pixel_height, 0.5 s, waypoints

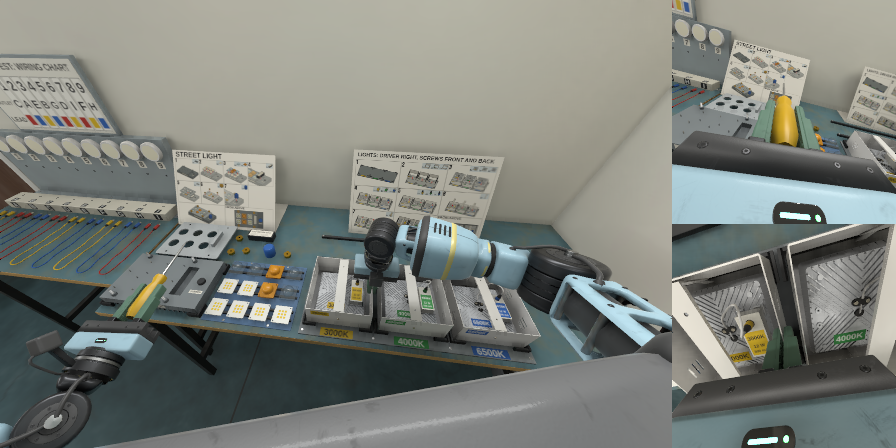R 104 571 356, -1 100 -1, 99 0 -12, 2. L -387 417 254, 4 -1 100, 100 0 -4, 26. Base. Head -8 42. Camera 638, 0 67 74, 100 0 0

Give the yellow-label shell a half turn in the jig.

R373282097501501502498 L150290222500500500475 B500500500 E499499
